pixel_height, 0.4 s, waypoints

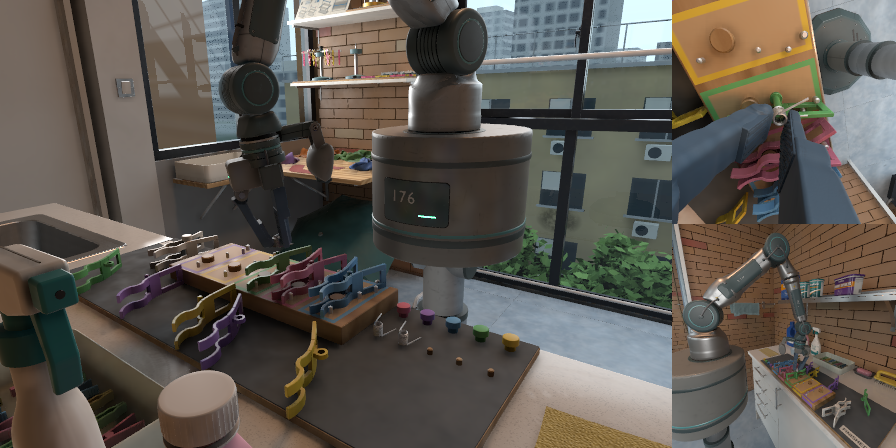R -102 243 733, 13 99 5, 94 -14 33, 13. Base. Camera 347, -1 28 96, 100 3 0

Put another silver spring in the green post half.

R281244095500499501496 B500500500
